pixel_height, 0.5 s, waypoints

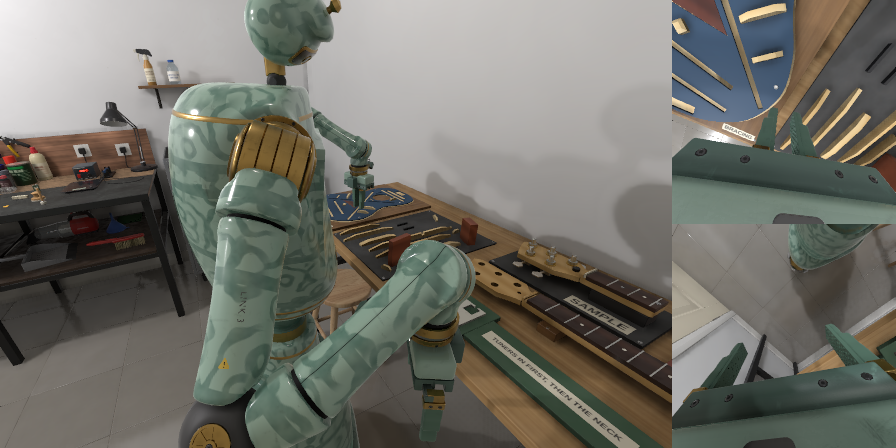R 111 426 313, -1 100 1, 8 -1 100, 110. L 71 431 1094, 0 100 0, 67 0 -74, 19. Base. Camera 511, -2 42 91, 100 4 0

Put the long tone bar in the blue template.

R420390086 L368217062500531499500 B500500500
